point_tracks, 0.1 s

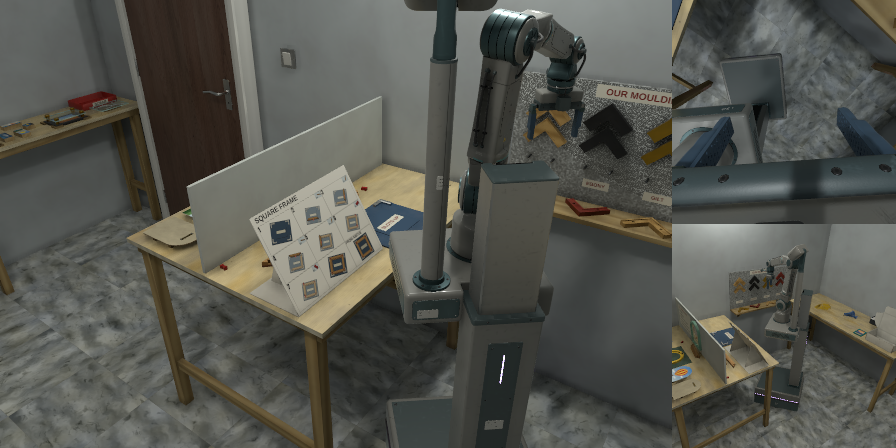R 591 -247 1507, 4 87 50, 100 -6 2, 110. Base. Camera 972, -4 -87 -50
0: (558.7, 89.0, 1.448)
1: (527.9, 133.7, 1.506)
2: (575.1, 131.2, 1.508)
base: (0.000, 0.000, 0.000)

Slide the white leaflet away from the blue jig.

0: (558.6, 89.0, 1.448)
1: (527.9, 133.7, 1.506)
2: (575.1, 131.2, 1.508)
base: (0.000, 0.000, 0.001)
